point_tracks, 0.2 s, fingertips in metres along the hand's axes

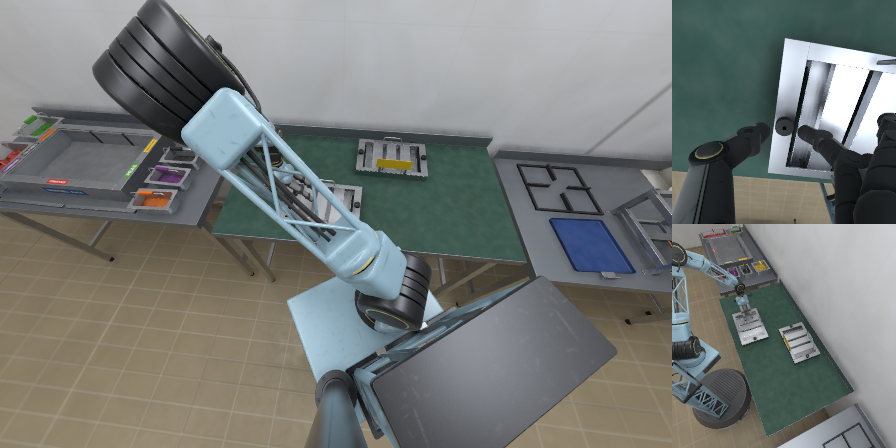R -220 -130 962, 0 52 86, 100 3 -2, 37, tips 0 -31 176, 30 120 161, 0 29 178, -30 118 162. Base. Camera 836, 0 -51 -86
0: (277.7, 172.9, 0.859)
1: (277.3, 192.5, 0.962)
2: (290.4, 192.9, 0.961)
3 thumb: (0.000, -0.031, 0.176)
4 index: (0.030, 0.120, 0.161)
5 middle: (0.000, 0.029, 0.178)
6 ring: (-0.030, 0.118, 0.162)
base: (0.000, 0.000, 0.000)

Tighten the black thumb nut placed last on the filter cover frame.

0: (277.9, 172.8, 0.859)
1: (277.5, 194.7, 0.955)
2: (290.2, 190.5, 0.968)
4 index: (0.030, 0.124, 0.157)
6 ring: (-0.030, 0.124, 0.158)
